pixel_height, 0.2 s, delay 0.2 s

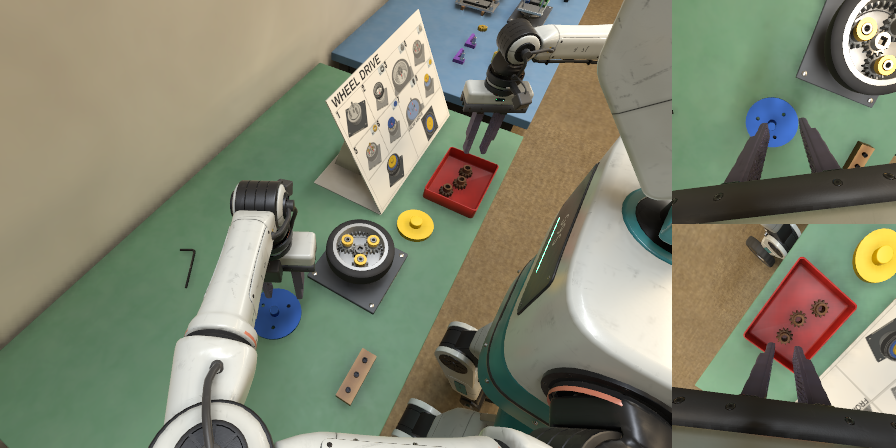R 333 636 666, 0 100 0, -100 0 3, 28. L -94 647 301, 1 100 0, 100 -1 -4, 46. Base. Camera 730, 0 82 57, 100 0 0

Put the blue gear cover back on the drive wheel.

R474146093 L269300062500500501500 B500500500
